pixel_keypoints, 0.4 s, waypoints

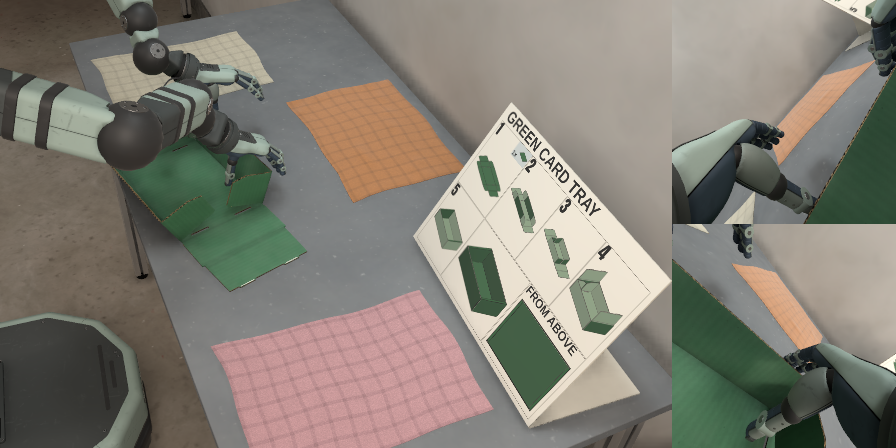R -157 -97 1474, 1 70 71, 89 -33 32, 81, tips 12 -10 103, 18 88 105, 4 90 106, -10 91 102. L -200 -240 1592, 36 66 66, -89 46 2, 81, tips 12 10 103, 18 -89 104, 3 -89 105, -11 -90 102. Base. Camera 982, 2 -73 -68

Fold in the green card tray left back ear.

R397353495389438505435399500t500500500i500501500m500500500r500500500 L378250514376336512421307518t500500500i500500500m500501500r500500500
